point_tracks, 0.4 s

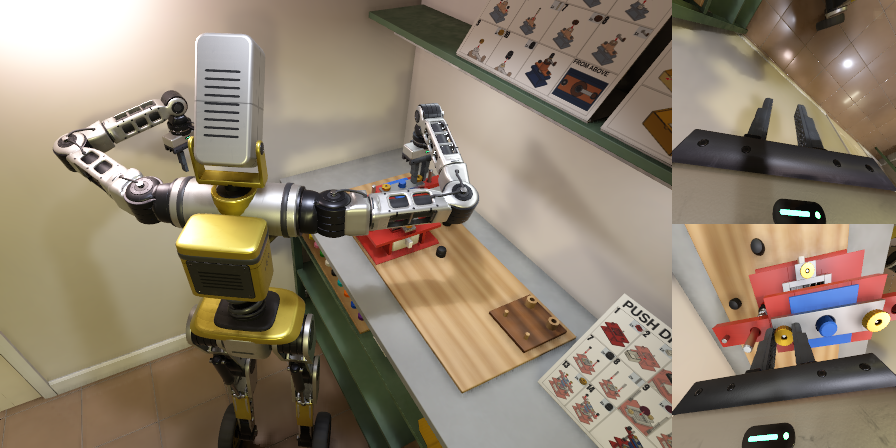R 253 -142 1276, 0 75 66, -89 30 -34, 23. L -468 -191 1335, -1 75 66, -59 53 -61, 32. Base. Camera 987, 0 -75 -66
0: (422.9, 142.5, 1.197)
1: (423.1, 175.0, 1.283)
2: (411.6, 178.6, 1.269)
10: (180.5, 130.1, 1.256)
11: (182.9, 167.2, 1.319)
12: (195.8, 160.1, 1.351)
base: (0.000, 0.000, 0.000)

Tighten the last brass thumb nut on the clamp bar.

0: (422.6, 142.6, 1.196)
1: (421.1, 172.3, 1.294)
2: (413.2, 181.4, 1.258)
10: (180.5, 130.1, 1.256)
11: (182.8, 167.2, 1.319)
12: (195.7, 160.1, 1.351)
